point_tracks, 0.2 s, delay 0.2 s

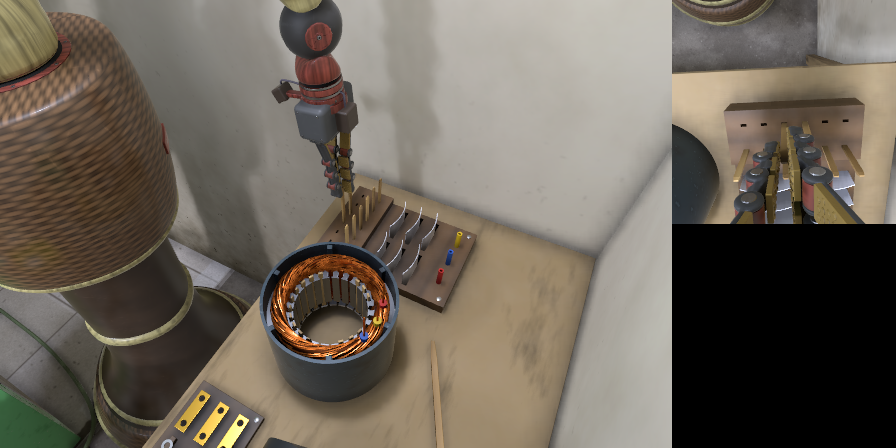R 5 -69 785, 13 69 71, 50 -67 55, 6. Camera 684, -4 -65 -76
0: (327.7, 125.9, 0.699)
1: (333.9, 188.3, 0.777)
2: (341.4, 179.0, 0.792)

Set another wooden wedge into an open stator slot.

0: (322.2, 86.5, 0.620)
1: (329.7, 159.5, 0.700)
2: (337.3, 152.5, 0.710)
